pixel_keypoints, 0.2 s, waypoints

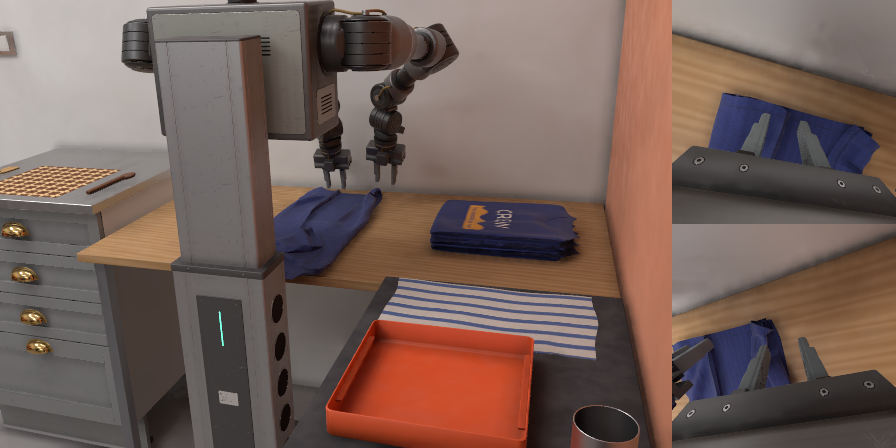R 153 -140 2055, 5 78 63, 94 18 -29, 40. L 1 -129 2147, 12 79 61, 96 6 -27, 39. Base. Camera 628, -4 -94 -33

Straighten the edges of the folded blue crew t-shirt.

R548382500 L493381495506430495489428495 B500500500
